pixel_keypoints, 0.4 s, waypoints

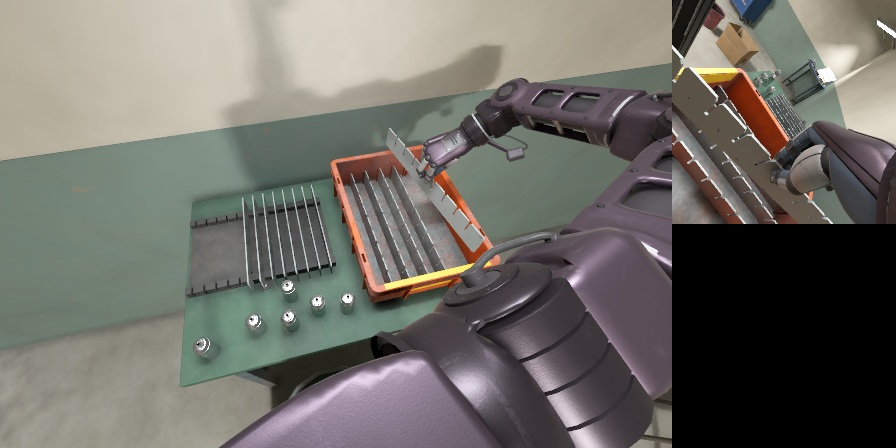R 208 -108 621, -13 40 91, -93 27 -25, 0, tips 13 32 105, 21 43 106, 5 44 106, -8 35 47, -18 35 43. Base. Head -33 56. Camera 660, 0 -56 -83

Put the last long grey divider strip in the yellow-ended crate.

R644369509616422507609425507t501511496i497494497m499494497r500501500l500500500 B499500500 E501500
